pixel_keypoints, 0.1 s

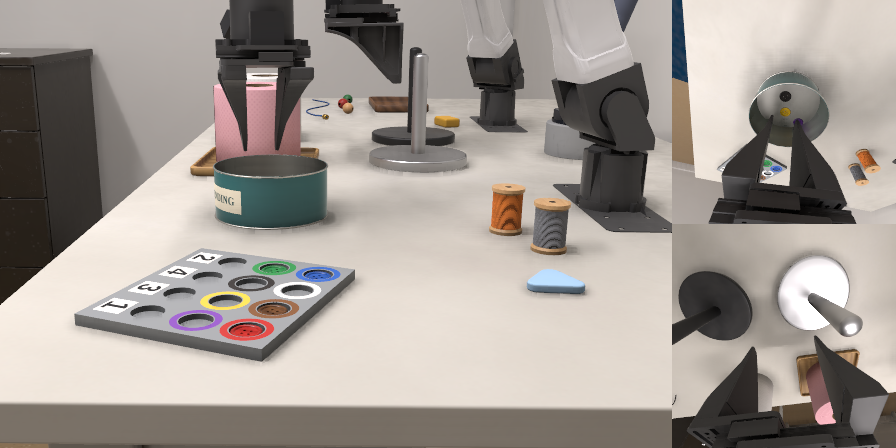R 80 -208 1028, 2 97 26, 1 26 -97, 75. L -74 -83 733, 1 98 18, 98 -4 18, 28. Camera 193, 1 -96 -27

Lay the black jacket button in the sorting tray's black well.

R557142500 L421199504447385503402386504
